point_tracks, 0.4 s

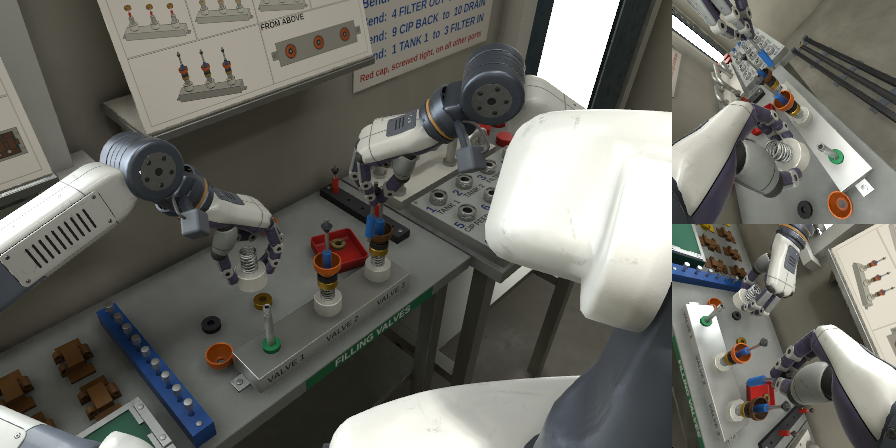R 58 -42 760, -7 62 78, -99 -16 4, 0, tips 15 41 124, 24 51 125, 6 53 125, -10 42 60, -21 40 54. L -120 62 761, 0 79 61, -84 33 -43, 36, tips 15 -21 124, 24 -71 125, 6 -72 125, -10 -42 57, -22 -41 51. Base. Camera 1484, 0 -79 -61
0: (389.5, 128.1, 0.666)
1: (383.7, 194.4, 0.760)
2: (369.5, 192.1, 0.760)
3: (0.015, 0.041, 0.124)
4: (0.024, 0.051, 0.125)
5: (0.006, 0.053, 0.125)
6: (-0.010, 0.042, 0.060)
7: (-0.021, 0.040, 0.054)
10: (239.8, 197.1, 0.688)
11: (230.8, 275.0, 0.749)
12: (266.9, 260.4, 0.773)
13: (0.015, -0.021, 0.124)
14: (0.024, -0.071, 0.125)
15: (0.006, -0.072, 0.125)
16: (-0.010, -0.042, 0.057)
17: (-0.022, -0.041, 0.051)
base: (0.000, 0.000, 0.000)

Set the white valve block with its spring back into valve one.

0: (389.4, 128.1, 0.666)
1: (383.6, 194.3, 0.760)
2: (369.4, 192.1, 0.760)
3: (0.016, 0.045, 0.123)
4: (0.023, 0.049, 0.125)
5: (0.006, 0.051, 0.124)
6: (-0.010, 0.042, 0.059)
10: (256.8, 218.6, 0.677)
11: (251.3, 294.0, 0.741)
12: (277.9, 282.6, 0.758)
13: (0.016, -0.034, 0.122)
14: (0.023, -0.065, 0.124)
15: (0.006, -0.065, 0.123)
16: (-0.010, -0.043, 0.056)
17: (-0.021, -0.041, 0.052)
